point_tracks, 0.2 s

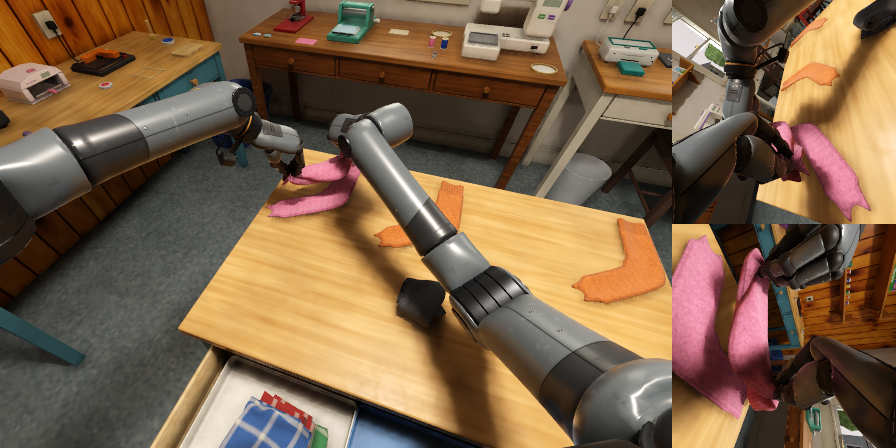R 32 -197 789, 18 4 98, -90 -40 18, 0, tips 16 39 124, 24 52 125, 6 44 122, -14 42 57. L -108 -123 718, 0 47 88, -97 22 -12, 0, tips 17 -44 123, 25 -59 124, 6 -47 124, -14 -43 56. Base. Head -7 49. Camera 679, 0 -66 -75
0: (339.6, 128.7, 0.671)
1: (351.3, 146.1, 0.787)
2: (344.1, 143.4, 0.790)
3: (0.016, 0.039, 0.124)
4: (0.024, 0.052, 0.125)
5: (0.006, 0.044, 0.122)
6: (-0.014, 0.042, 0.057)
10: (279.5, 131.5, 0.612)
11: (283.6, 170.4, 0.717)
12: (292.2, 168.6, 0.719)
13: (0.017, -0.044, 0.123)
14: (0.025, -0.059, 0.124)
15: (0.006, -0.047, 0.124)
16: (-0.014, -0.043, 0.056)
base: (0.000, 0.000, 0.000)
head: (-0.122, 0.850)

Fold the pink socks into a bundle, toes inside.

0: (339.8, 132.4, 0.679)
1: (351.7, 148.1, 0.794)
2: (344.5, 145.4, 0.798)
3: (0.018, 0.053, 0.119)
4: (0.023, 0.043, 0.122)
5: (0.006, 0.042, 0.121)
6: (-0.013, 0.042, 0.057)
10: (281.3, 134.1, 0.620)
11: (285.0, 172.2, 0.725)
12: (293.5, 170.4, 0.727)
13: (0.018, -0.054, 0.119)
14: (0.024, -0.053, 0.123)
15: (0.006, -0.042, 0.121)
16: (-0.013, -0.043, 0.056)
